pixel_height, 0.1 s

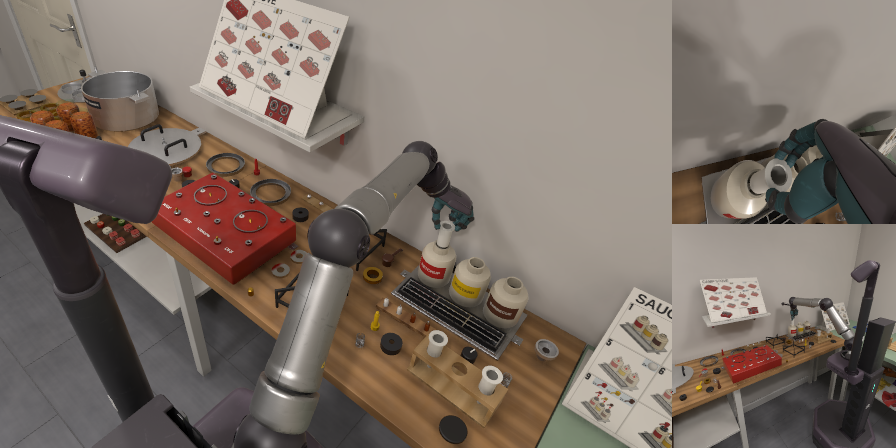R 319 743 881, 0 100 0, 100 0 9, 33, tips 16 22 124, 24 69 125, 6 69 125, -10 43 56, -22 42 51. Base. Camera 942, 3 65 76, 100 -5 0

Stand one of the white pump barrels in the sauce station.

R446228185500500500485t503527492i498486496m500489496r500500500l501499501
